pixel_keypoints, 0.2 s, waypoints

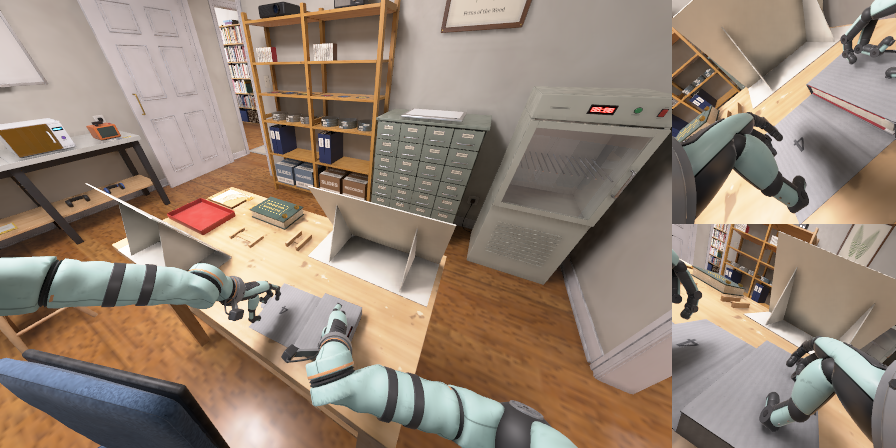R -19 258 560, -24 50 83, 41 -72 56, 28, tips 15 11 91, 13 67 91, 5 37 63. L -181 227 600, 18 85 49, -49 51 -71, 38, tips 13 -5 95, 13 -75 99, 5 -37 62. Base. Camera 574, -2 -81 -59

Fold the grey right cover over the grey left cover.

R504643507487669503497637510t495500500i500499500m500500499 L412576503419636511432614501t500497497i500504494m500500499 B500500500
